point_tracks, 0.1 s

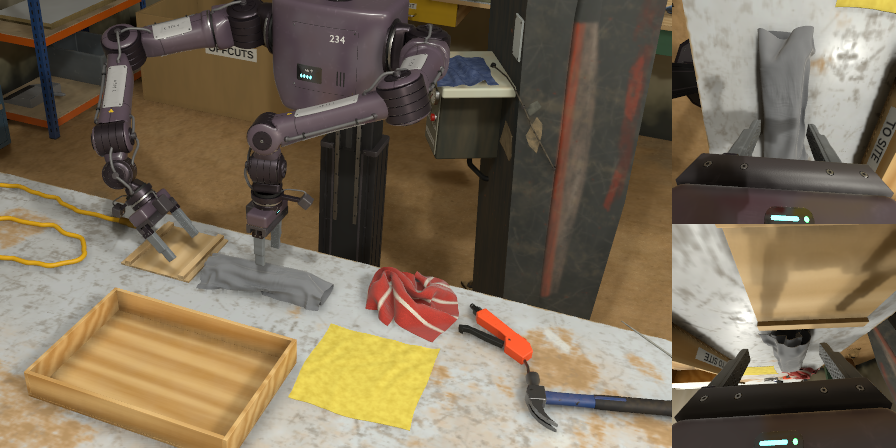R -351 44 1888, 62 76 20, 31 -48 82, 100. L -149 60 1832, -3 85 52, -38 47 -80, 66. Base. Camera 1114, 3 -85 -53
0: (145.2, 201.8, 1.863)
1: (167.7, 255.7, 1.839)
2: (192.3, 229.5, 1.937)
10: (266.5, 203.0, 1.769)
11: (258.3, 260.0, 1.798)
12: (275.5, 240.6, 1.866)
base: (0.000, 0.000, 0.000)

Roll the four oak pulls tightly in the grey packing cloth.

0: (148.3, 202.0, 1.846)
1: (176.8, 251.5, 1.848)
2: (188.8, 233.6, 1.916)
10: (270.2, 205.8, 1.762)
11: (264.5, 258.3, 1.806)
12: (276.7, 247.8, 1.843)
